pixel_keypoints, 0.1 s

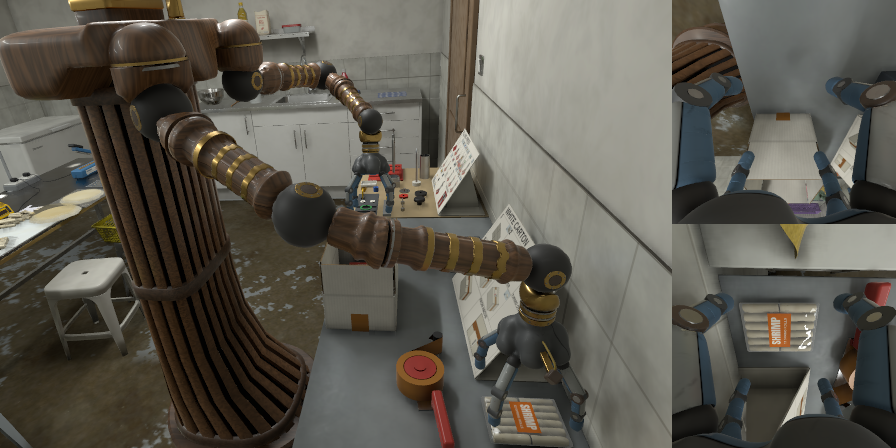R 373 327 842, 7 90 44, -62 -30 73, 179, tips 0 -100 179, 99 0 179, 0 99 179, -99 0 179. L 122 -65 1468, 3 98 19, 82 -13 56, 155, tips 0 87 178, 87 0 179, 0 -87 179, -88 0 179. Base. Camera 1544, -7 -90 -43

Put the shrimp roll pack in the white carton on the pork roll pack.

R694695517740814513643720518t500496500i505500500m500505500r495500500 L534419500554467502513475498t500500500i500500500m500500500r500500500 B500500500
